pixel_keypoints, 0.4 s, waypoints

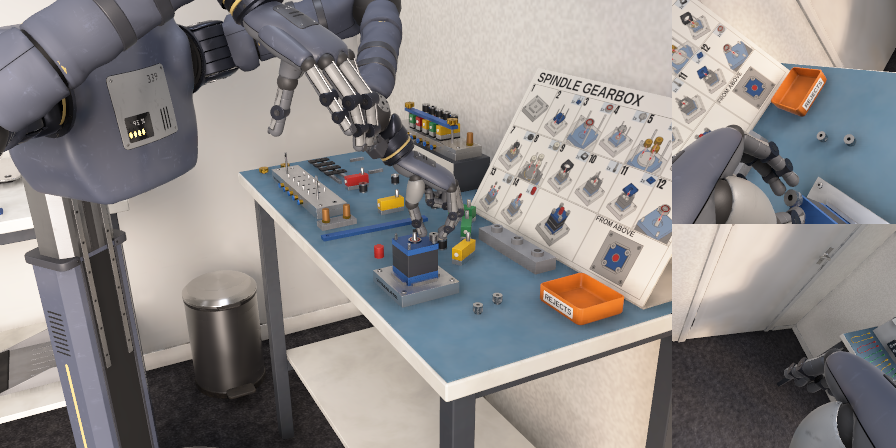R -15 -100 748, 5 92 38, 87 15 -47, 96, tips 15 -12 123, 21 106 124, 4 106 125, -13 107 122, -28 104 102. L 161 9 1166, 5 92 39, -99 0 11, 17, tips 15 -30 124, 24 -63 125, 6 -62 125, -10 -41 61, -21 -40 56. Base. Camera 575, -5 -92 -38

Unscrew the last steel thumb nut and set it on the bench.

R478185500440353500533366500 L596404502587502511603511492t500500500i500500500m500500500r500500503l500500503 B500500500
